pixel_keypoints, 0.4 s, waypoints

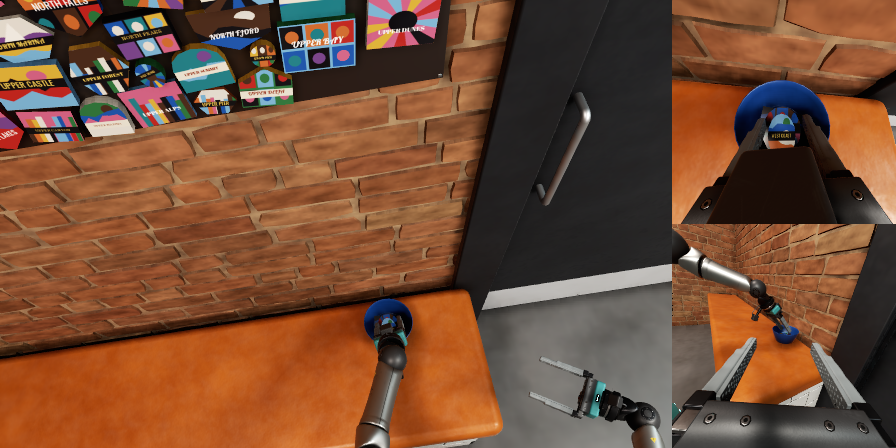R 492 372 1273, -89 -30 35, 42 -83 36, 80. L 150 283 1504, 5 -20 98, 93 -34 -12, 54. Camera 2045, -11 -47 -88

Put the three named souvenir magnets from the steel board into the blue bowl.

R753758500 L554675439564640443539653444
